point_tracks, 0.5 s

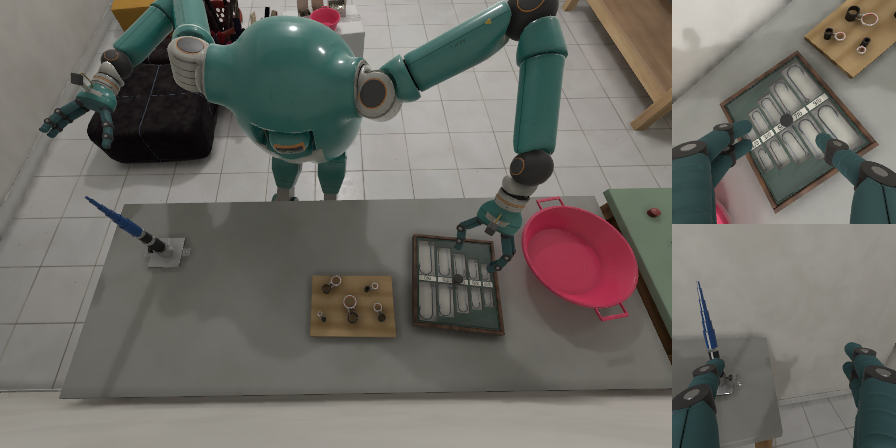R -654 -222 761, -21 93 -29, -98 -22 -1, 126, tips 0 -75 146, 12 74 147, -12 74 147. L 339 74 725, -18 78 60, -73 -51 46, 69, tips 0 44 146, 12 -43 147, -12 -43 146. Base. Camera 1567, -1 -44 -90
0: (98.0, 96.9, 0.796)
1: (105.5, 141.8, 0.762)
2: (48.8, 128.8, 0.760)
3: (0.000, -0.075, 0.146)
4: (0.012, 0.074, 0.147)
5: (-0.012, 0.074, 0.147)
10: (500.3, 213.8, 0.653)
11: (458.3, 243.4, 0.745)
12: (492.9, 264.1, 0.705)
13: (0.000, 0.044, 0.146)
14: (0.012, -0.043, 0.147)
15: (-0.012, -0.043, 0.146)
base: (0.000, 0.000, 0.000)

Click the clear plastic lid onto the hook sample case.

0: (98.0, 96.9, 0.796)
1: (105.6, 141.8, 0.762)
2: (48.8, 128.8, 0.760)
10: (507.3, 204.6, 0.634)
11: (463.0, 236.0, 0.726)
12: (499.2, 257.1, 0.685)
13: (0.000, 0.044, 0.145)
